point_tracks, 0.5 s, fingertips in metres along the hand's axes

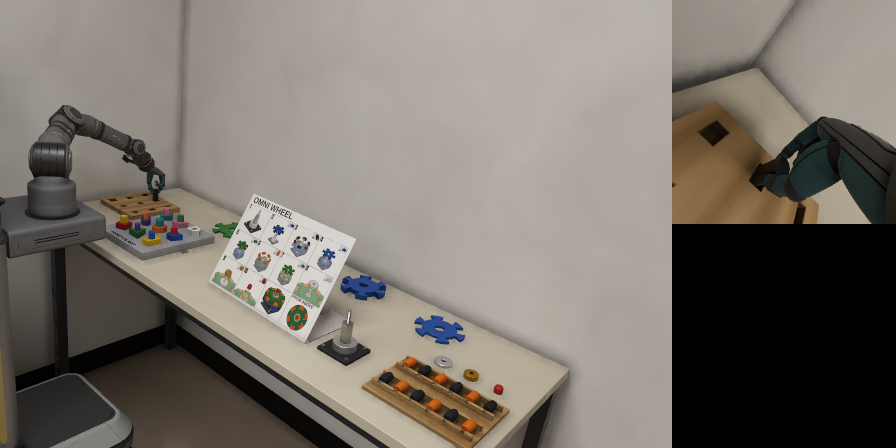R -724 -134 2315, -13 94 33, 65 -17 74, 9, tips 13 24 104, 13 53 105, 5 37 60. Base. Camera 1597, 13 -93 -33
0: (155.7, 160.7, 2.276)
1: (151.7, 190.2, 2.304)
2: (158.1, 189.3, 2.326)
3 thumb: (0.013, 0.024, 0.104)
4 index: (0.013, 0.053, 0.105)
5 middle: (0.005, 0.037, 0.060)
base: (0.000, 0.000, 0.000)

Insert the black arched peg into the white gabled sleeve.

0: (163.6, 152.2, 2.230)
1: (160.5, 182.2, 2.262)
2: (164.9, 181.6, 2.277)
3 thumb: (0.014, 0.039, 0.099)
4 index: (0.015, 0.039, 0.100)
5 middle: (0.005, 0.037, 0.056)
